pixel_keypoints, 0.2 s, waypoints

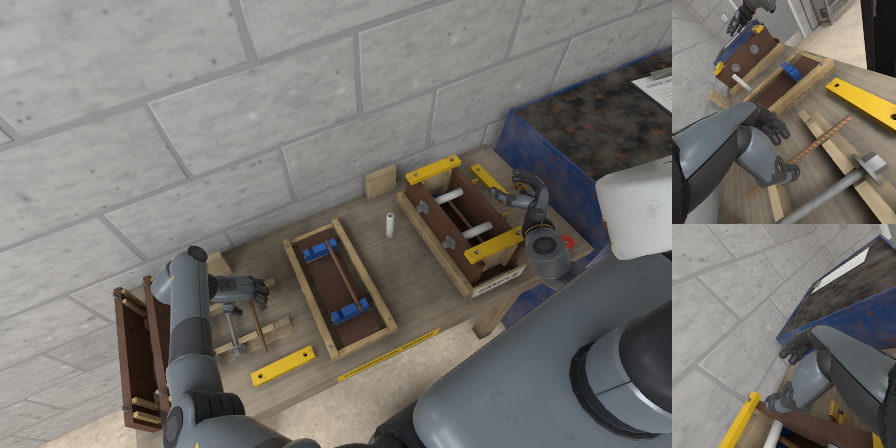R 423 -100 919, -52 -52 68, 83 -50 25, 61, tips 17 8 124, 27 85 125, 6 86 124, -13 40 66. L -219 213 946, 10 57 82, -94 33 -11, 42, tips 17 -17 124, 26 -76 124, 6 -76 125, -15 -76 121. Base. Camera 931, -10 -57 -82

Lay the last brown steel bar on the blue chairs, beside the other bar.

R713474500t500500500i500500500r500500500 L399594502404629502424618501t500494500i500504500m500505500r500505500 B500500500
